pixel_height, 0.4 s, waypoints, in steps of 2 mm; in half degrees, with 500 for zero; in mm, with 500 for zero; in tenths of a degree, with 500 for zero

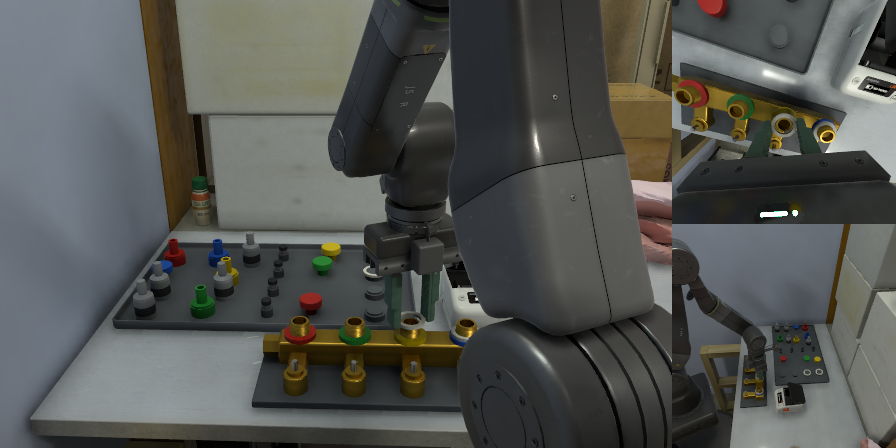R 89 397 646, 0 100 0, 94 0 33, 35. Base. Camera 1228, 0 39 92, 100 1 0

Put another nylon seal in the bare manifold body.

R409322409500500500490 B500500500
